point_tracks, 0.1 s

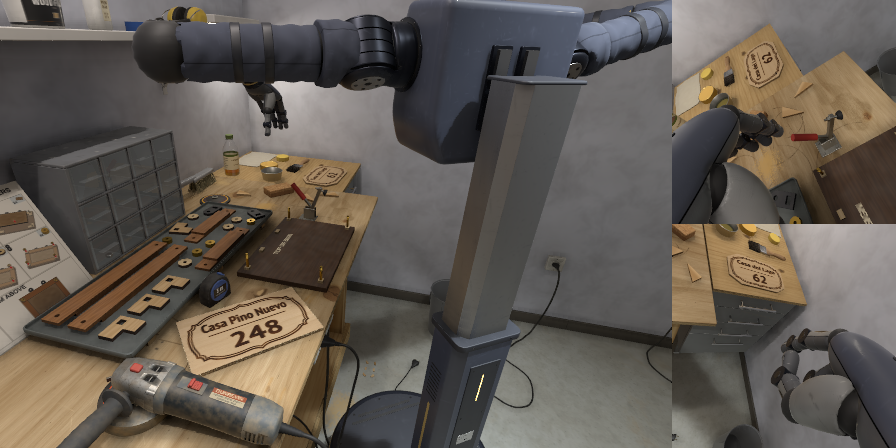R 480 -391 1196, -4 89 45, -61 -38 70, 0, tips 33 78 94, 29 109 122, 5 40 64, -10 38 59, -22 37 54. L -165 -265 1031, 10 92 38, -25 39 -89, 96, tips 15 12 123, 21 -106 124, 4 -106 125, -13 -107 122, -28 -103 103. Base. Camera 586, 4 -89 -45
0: (493.8, 60.0, 1.142)
1: (487.8, 101.3, 1.189)
2: (482.3, 100.4, 1.203)
3: (0.033, 0.078, 0.094)
4: (0.029, 0.109, 0.122)
5: (0.005, 0.040, 0.064)
6: (-0.010, 0.038, 0.059)
7: (-0.022, 0.037, 0.054)
10: (267.7, 80.8, 0.985)
11: (266.6, 130.8, 0.980)
12: (282.9, 123.7, 1.082)
13: (0.015, 0.012, 0.123)
14: (0.021, -0.106, 0.124)
15: (0.004, -0.106, 0.125)
16: (-0.013, -0.107, 0.122)
17: (-0.028, -0.103, 0.103)
base: (0.000, 0.000, 0.000)

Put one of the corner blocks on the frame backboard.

0: (494.1, 60.0, 1.142)
1: (488.1, 101.3, 1.189)
2: (482.5, 100.4, 1.202)
3: (0.033, 0.078, 0.095)
7: (-0.022, 0.038, 0.055)
10: (268.1, 80.7, 0.985)
11: (266.8, 130.7, 0.979)
12: (283.2, 123.6, 1.082)
17: (-0.028, -0.104, 0.102)
base: (0.000, 0.000, 0.063)
